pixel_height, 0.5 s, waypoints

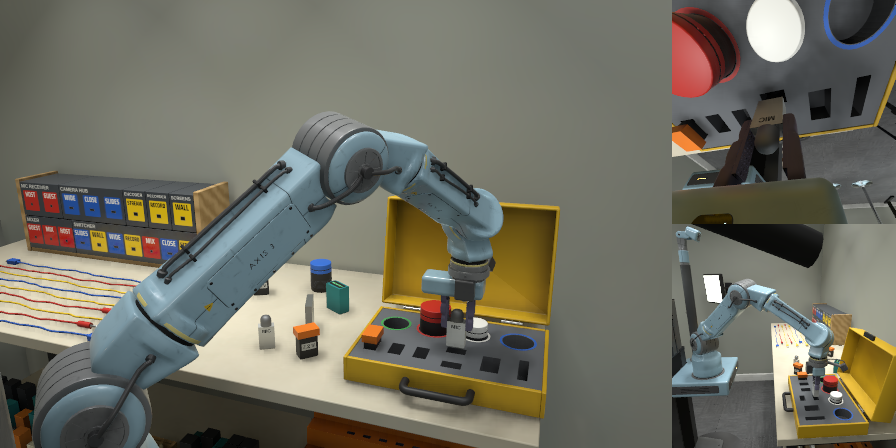R 222 438 885, 0 100 0, 93 0 -37, 31. Base. Camera 544, -1 27 96, 100 2 0

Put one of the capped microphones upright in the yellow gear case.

R466325101500499500469 B500500500
